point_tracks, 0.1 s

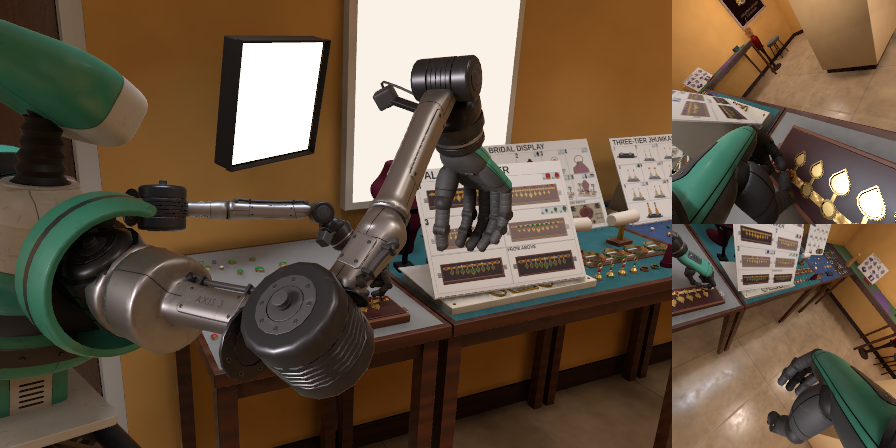R 158 21 792, -15 97 18, 69 -3 72, 36, tips 15 21 124, 21 72 125, 4 72 125, -12 73 122, -27 75 109. L 79 163 1325, 5 95 30, -99 1 12, 0, tips 17 -36 106, 19 -54 108, 7 -44 74, -10 -40 66, -21 -39 59. Base. Camera 600, 2 -95 -31
0: (470.8, 148.5, 0.771)
1: (441.7, 239.4, 0.772)
2: (465.2, 237.5, 0.812)
3: (0.015, 0.021, 0.124)
4: (0.021, 0.072, 0.125)
5: (0.004, 0.072, 0.125)
6: (-0.012, 0.073, 0.122)
7: (-0.027, 0.075, 0.109)
10: (368.7, 245.8, 1.289)
11: (365.9, 296.6, 1.326)
12: (374.9, 296.6, 1.324)
13: (0.017, -0.036, 0.106)
14: (0.019, -0.054, 0.108)
15: (0.007, -0.044, 0.074)
16: (-0.010, -0.040, 0.066)
17: (-0.021, -0.039, 0.059)
base: (0.000, 0.000, 0.000)

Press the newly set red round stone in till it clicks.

0: (470.8, 148.5, 0.771)
1: (441.8, 239.5, 0.772)
2: (465.2, 237.6, 0.812)
3: (0.015, 0.020, 0.124)
4: (0.021, 0.073, 0.125)
10: (368.6, 249.0, 1.292)
11: (365.9, 299.7, 1.329)
12: (374.9, 299.7, 1.326)
13: (0.017, -0.039, 0.106)
14: (0.019, -0.052, 0.108)
15: (0.006, -0.044, 0.073)
